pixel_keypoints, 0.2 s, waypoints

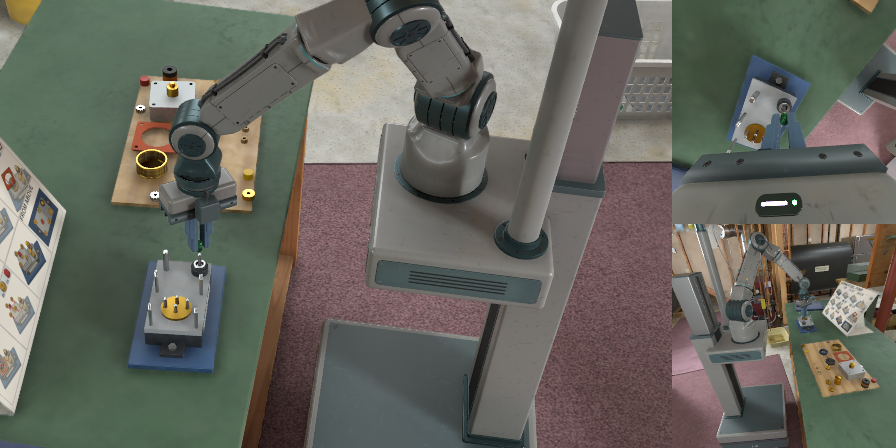R -218 26 1657, -7 73 68, 87 -29 40, 10. Base. Camera 1286, 8 -73 -68

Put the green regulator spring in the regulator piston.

R362443503355531503371524502 B500500500
